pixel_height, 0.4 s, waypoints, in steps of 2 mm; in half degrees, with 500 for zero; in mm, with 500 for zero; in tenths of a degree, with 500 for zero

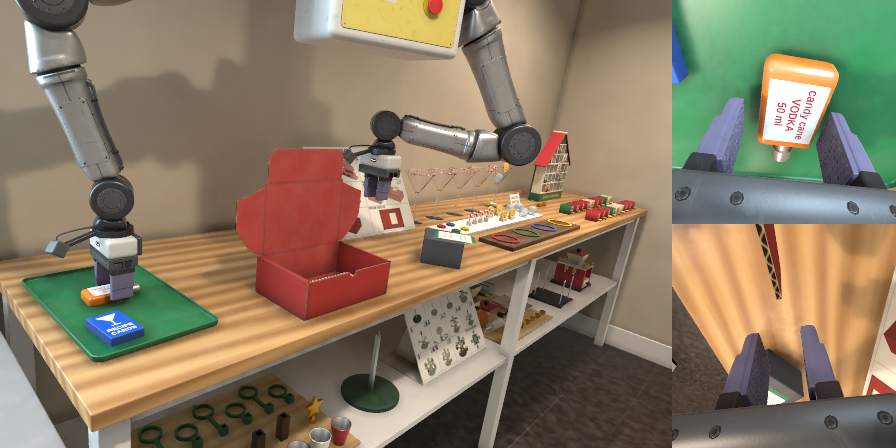R 128 227 1188, 0 100 0, -70 0 72, 30. L -380 389 833, 0 100 0, -70 0 71, 64. Base. Camera 1281, 3 26 97, 99 -11 0

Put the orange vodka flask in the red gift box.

R375193527 L113290440500500500483 B500500500
